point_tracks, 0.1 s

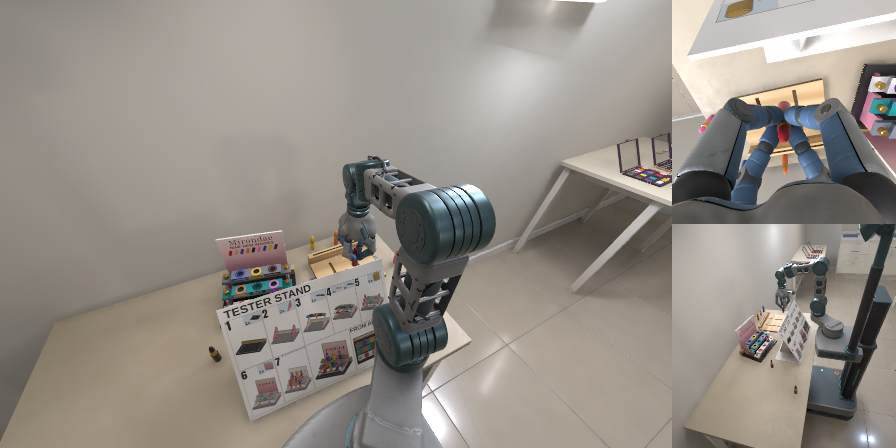R 59 90 749, 1 78 63, -84 -34 43, 10, tips 0 -14 157, 14 0 157, 0 15 157, -15 0 157. Base. Camera 758, 0 -78 -63
0: (356.3, 222.0, 0.673)
1: (358.7, 254.5, 0.742)
2: (350.1, 250.6, 0.755)
3: (0.000, -0.014, 0.157)
4: (0.014, 0.000, 0.157)
5: (0.000, 0.015, 0.157)
6: (-0.015, 0.000, 0.157)
base: (0.000, 0.000, 0.000)

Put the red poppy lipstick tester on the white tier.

0: (336.3, 226.5, 0.669)
1: (339.0, 258.2, 0.740)
2: (333.4, 255.5, 0.749)
3: (0.000, -0.004, 0.151)
4: (-0.002, 0.000, 0.147)
5: (0.000, -0.002, 0.148)
6: (0.001, 0.000, 0.148)
